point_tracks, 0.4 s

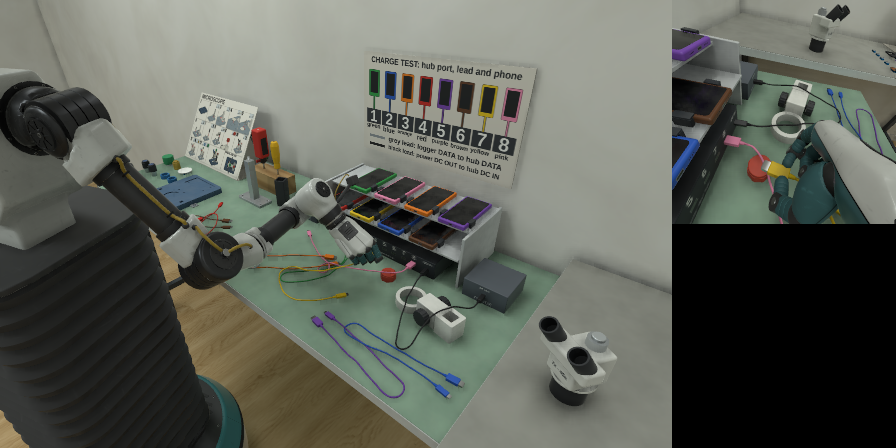R 93 89 1039, 39 63 67, 56 42 -72, 4, tips 18 33 106, 18 59 108, 7 45 62, -10 43 56, -22 42 51. Base. Camera 1442, -4 -85 -52
0: (354.5, 228.5, 0.958)
1: (368.2, 255.2, 1.047)
2: (373.9, 259.6, 1.030)
3: (0.018, 0.033, 0.106)
4: (0.018, 0.059, 0.108)
5: (0.007, 0.045, 0.062)
6: (-0.010, 0.043, 0.056)
7: (-0.022, 0.042, 0.051)
base: (0.000, 0.000, 0.000)

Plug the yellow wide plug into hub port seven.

0: (381.9, 239.2, 0.983)
1: (389.7, 263.0, 1.078)
2: (395.8, 266.0, 1.066)
3: (0.019, 0.049, 0.097)
4: (0.022, 0.042, 0.096)
5: (0.007, 0.045, 0.063)
6: (-0.011, 0.043, 0.056)
7: (-0.021, 0.041, 0.052)
